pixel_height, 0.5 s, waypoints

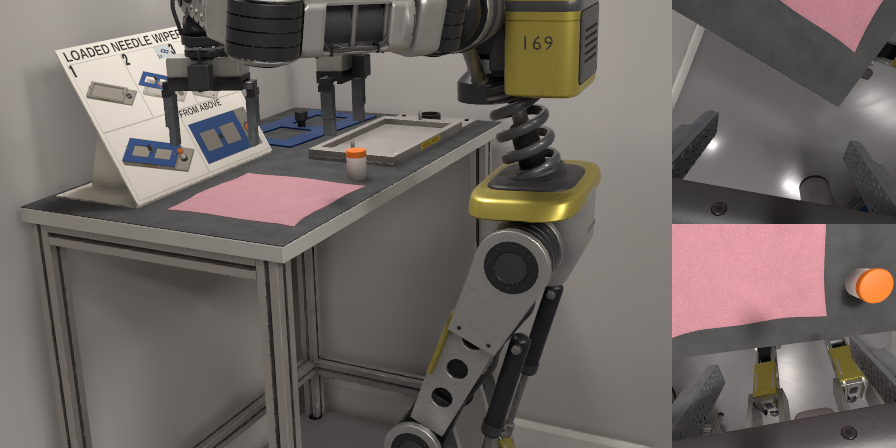R 0 353 1668, 0 100 0, 41 0 91, 110. L -193 321 1440, 0 100 0, 98 0 -21, 110. Base. Camera 485, -1 31 95, 100 4 0

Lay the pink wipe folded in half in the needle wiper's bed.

R344120132500500500500 L213136164500500500500 B500500379
